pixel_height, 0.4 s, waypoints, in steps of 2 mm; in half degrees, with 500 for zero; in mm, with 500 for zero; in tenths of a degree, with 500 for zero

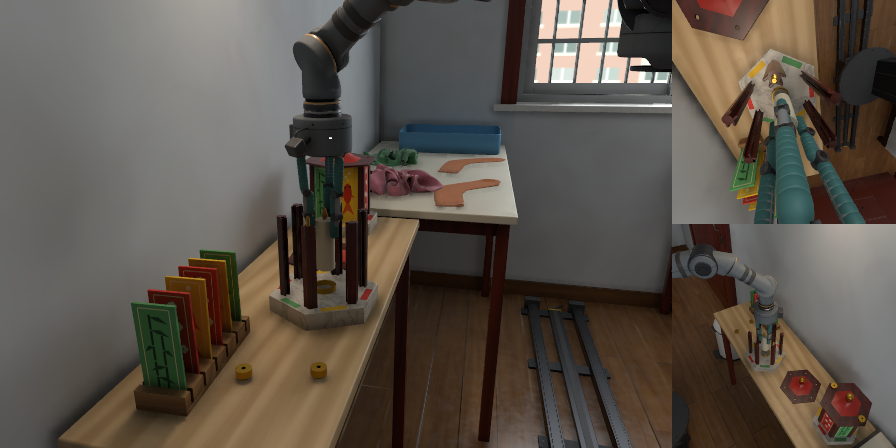R -24 300 895, 0 100 0, 97 0 25, 33. Base. Camera 1214, 0 31 95, 100 1 0

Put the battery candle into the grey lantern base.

R324230454500501501494 B500499500
